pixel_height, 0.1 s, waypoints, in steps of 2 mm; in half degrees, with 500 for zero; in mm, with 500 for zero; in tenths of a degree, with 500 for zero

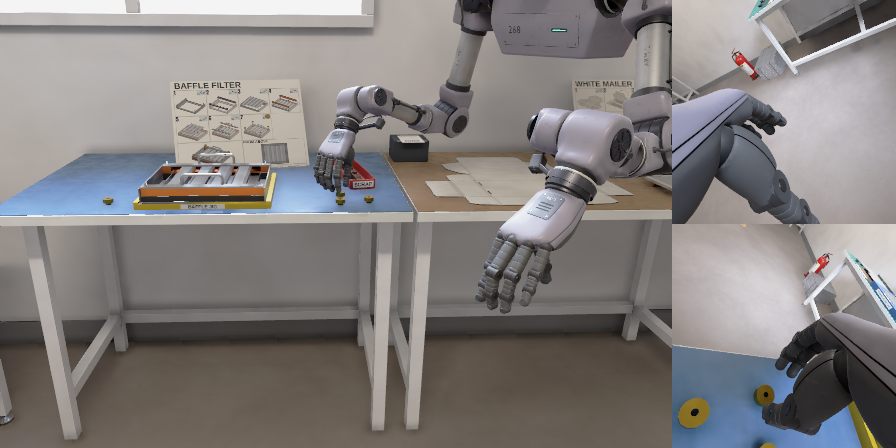R 15 390 1366, 0 100 0, -46 1 -89, 39, tips 15 20 125, 23 74 125, 5 74 125, -13 74 122, -34 75 109. L 253 340 686, 0 100 0, 84 0 54, 96, tips 15 12 123, 26 -105 124, 5 -106 125, -16 -106 122, -40 -102 103. Base. Camera 1225, 0 34 94, 100 -1 0

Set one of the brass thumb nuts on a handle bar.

R339186414500499500500t500500500i500500500m500499500r500500499l500500500 L516285442
